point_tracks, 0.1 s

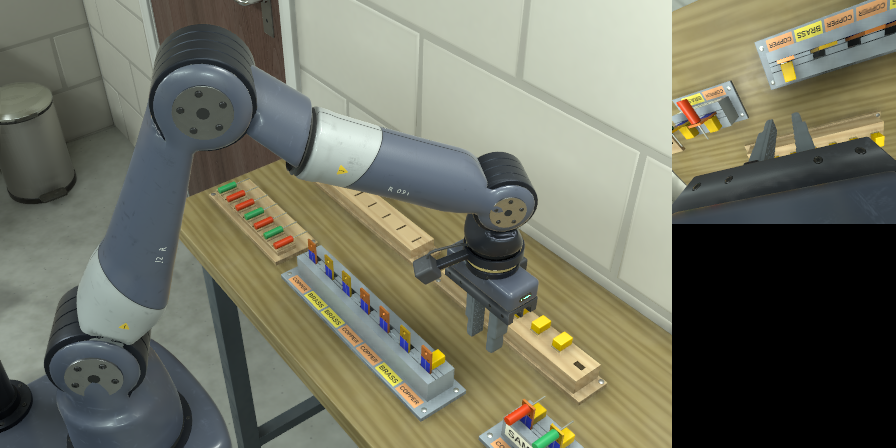R 189 139 1010, 5 78 63, -56 -50 66, 25. Base. Camera 827, -4 -78 -62
0: (491.0, 261.6, 0.934)
1: (496.3, 342.9, 0.995)
2: (472.0, 322.1, 1.024)
base: (0.000, 0.000, 0.000)

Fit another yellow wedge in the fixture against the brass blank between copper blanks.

0: (530.0, 257.6, 0.942)
1: (533.2, 338.4, 1.003)
2: (507.9, 318.0, 1.032)
